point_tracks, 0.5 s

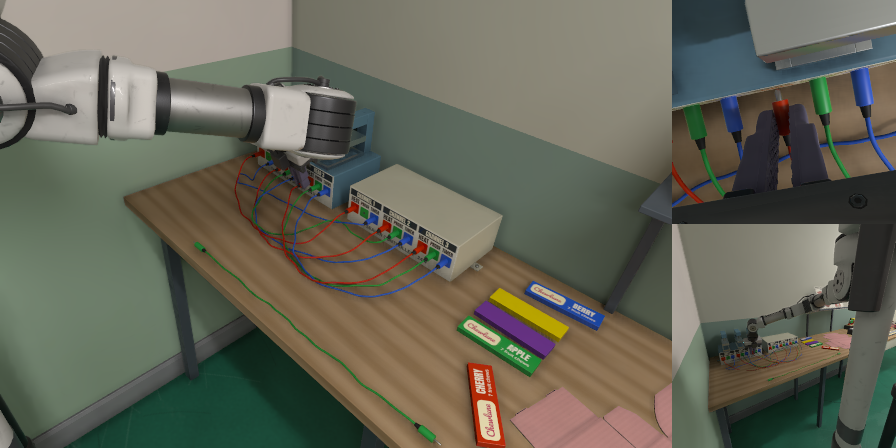R -80 -102 1130, 19 63 76, 71 45 -55, 10. Base. Camera 631, 6 -81 -58
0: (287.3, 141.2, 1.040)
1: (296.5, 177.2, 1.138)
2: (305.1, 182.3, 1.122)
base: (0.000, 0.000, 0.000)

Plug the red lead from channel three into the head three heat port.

0: (291.2, 140.0, 1.047)
1: (301.8, 176.5, 1.143)
2: (307.5, 179.9, 1.132)
